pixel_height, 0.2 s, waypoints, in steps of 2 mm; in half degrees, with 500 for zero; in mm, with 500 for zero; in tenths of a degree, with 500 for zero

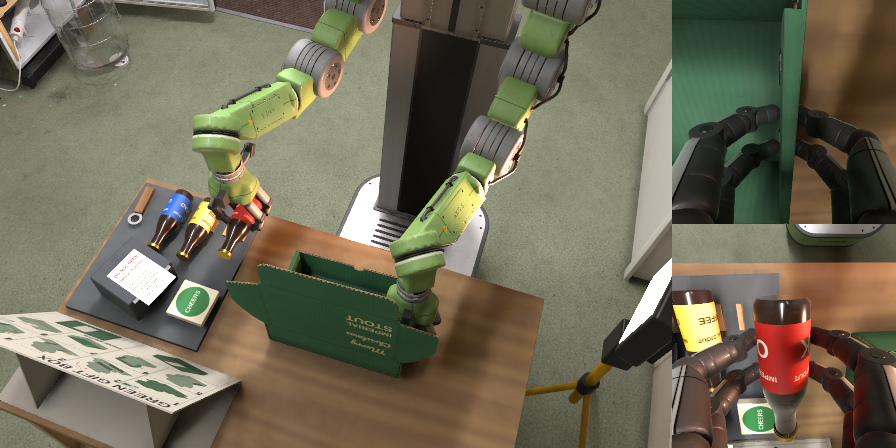R -194 1035 720, 6 100 3, 94 -4 -33, 40, tips 18 -28 146, 18 28 146, -18 27 146, -18 -28 146. L 134 1101 491, 3 99 -10, 95 -6 -32, 8, tips 18 13 145, 18 -11 143, -18 -11 144, -18 13 146. Base. Camera 1910, 0 83 56, 100 1 0

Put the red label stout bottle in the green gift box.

R258233442499500496485t500517495i500476492m500476492r500525491 L411327414494501510508t500506500i500493501m500494501r500507500 B500500500
